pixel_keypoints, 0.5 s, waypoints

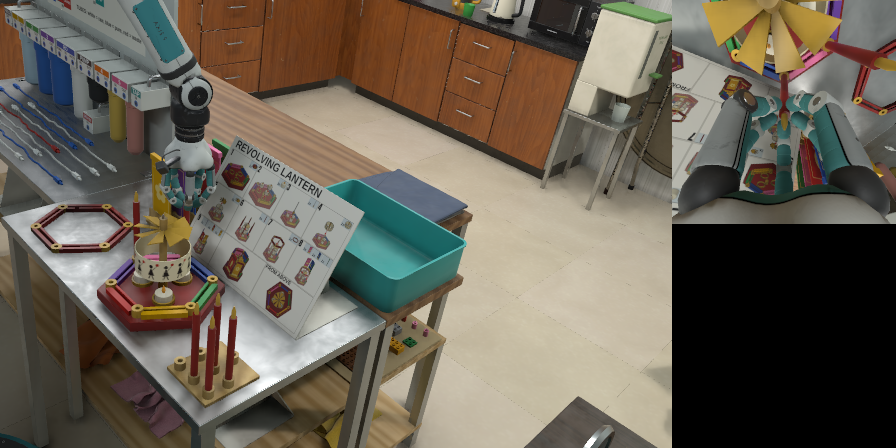R -322 -51 1442, -14 86 50, -25 -52 82, 19, tips 0 -18 146, 17 -5 146, 10 14 146, -10 14 146, -17 -5 145. Base. Camera 1715, 14 -85 -50

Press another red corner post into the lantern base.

R353384498352467496351452500t500498500i502499501m501503500r498502500l498499501 B500500500
